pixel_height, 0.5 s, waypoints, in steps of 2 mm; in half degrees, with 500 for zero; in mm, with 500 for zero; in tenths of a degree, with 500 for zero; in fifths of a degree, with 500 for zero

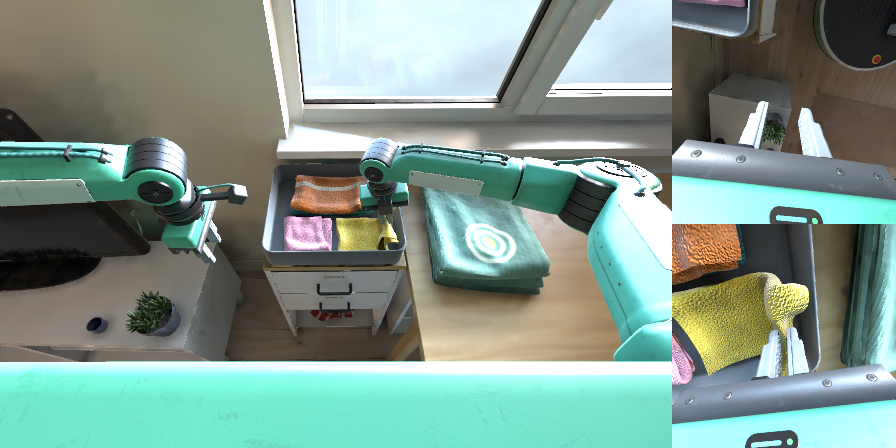R 134 610 452, 20 98 0, 98 -20 1, 8. L -246 486 288, -1 100 1, 1 1 -100, 36. Base. Head 0 54. Camera 1460, 0 81 58, 100 0 0

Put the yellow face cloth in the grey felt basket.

R351230398500500448498 L210247487 B500500500
